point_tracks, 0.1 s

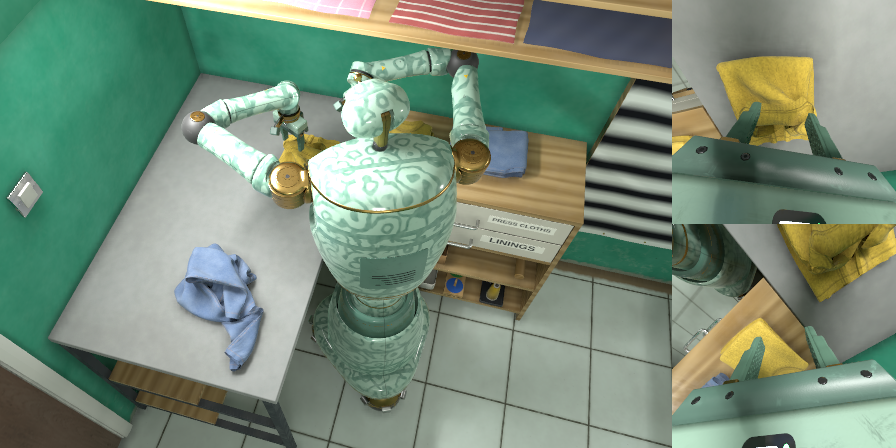R 79 -322 1785, 1 54 84, -74 -56 37, 57. L -142 -272 1823, 3 54 84, -74 -55 38, 62. Base. Camera 1501, -2 -54 -84
0: (360.4, 96.6, 1.684)
1: (368.5, 129.6, 1.771)
2: (350.4, 117.8, 1.799)
10: (288.7, 115.2, 1.722)
11: (283.4, 134.7, 1.839)
12: (301.2, 147.1, 1.807)
base: (0.000, 0.000, 0.000)

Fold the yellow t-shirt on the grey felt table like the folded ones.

0: (362.4, 96.7, 1.683)
1: (371.5, 129.0, 1.771)
2: (351.1, 118.7, 1.796)
10: (290.3, 120.2, 1.726)
11: (284.0, 140.3, 1.841)
12: (303.7, 150.8, 1.813)
